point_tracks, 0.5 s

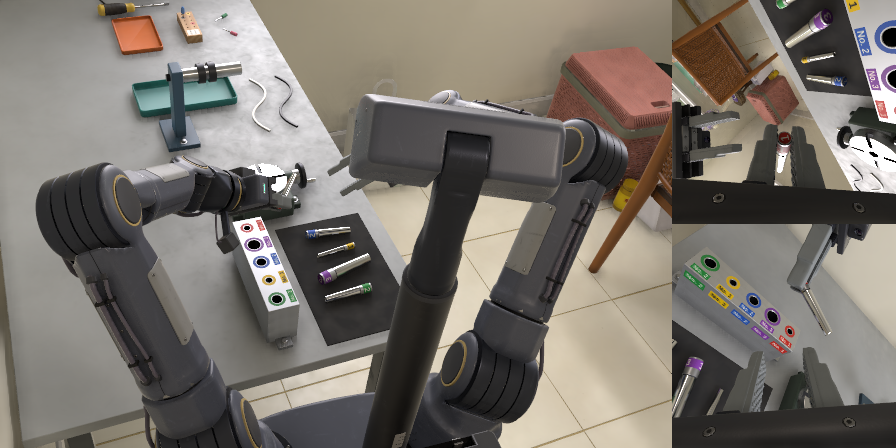R 8 -79 1350, -85 49 20, -52 -84 -16, 32. L -98 -36 1310, 59 11 80, -81 16 57, 11. Camera 1120, 9 -71 -70
0: (396.9, 145.0, 1.325)
1: (347.2, 191.3, 1.354)
2: (332.0, 166.8, 1.346)
10: (231.6, 192.9, 1.214)
11: (272.7, 204.3, 1.319)
12: (286.2, 201.2, 1.301)

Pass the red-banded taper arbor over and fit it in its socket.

0: (399.1, 161.6, 1.446)
1: (351.7, 203.6, 1.455)
2: (341.7, 183.0, 1.481)
10: (220.3, 185.8, 1.228)
11: (264.0, 199.6, 1.329)
12: (268.5, 189.5, 1.325)
